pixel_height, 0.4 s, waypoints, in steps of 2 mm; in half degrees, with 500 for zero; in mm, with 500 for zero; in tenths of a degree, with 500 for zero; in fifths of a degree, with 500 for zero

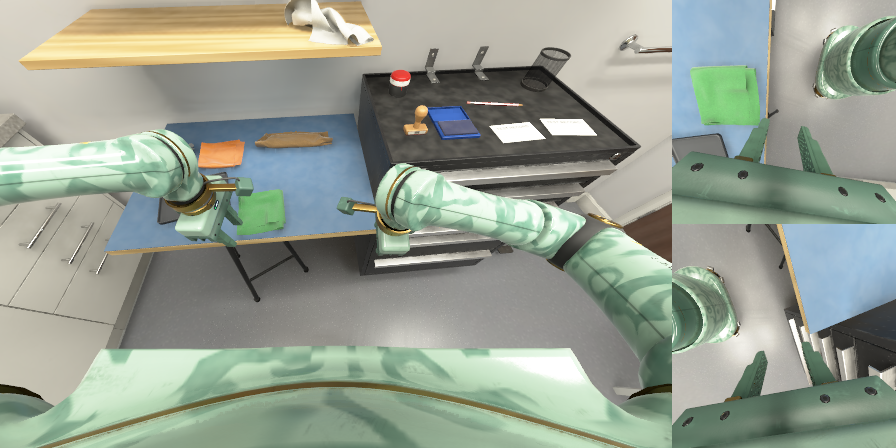R 99 438 240, 0 97 24, 0 -24 97, 49. L -222 418 242, 8 99 7, -6 7 -100, 41. Base. Head 0 58. Camera 1365, 0 85 53, 100 0 0

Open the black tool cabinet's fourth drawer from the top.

R380236464 L232231473500500500500 B494427512
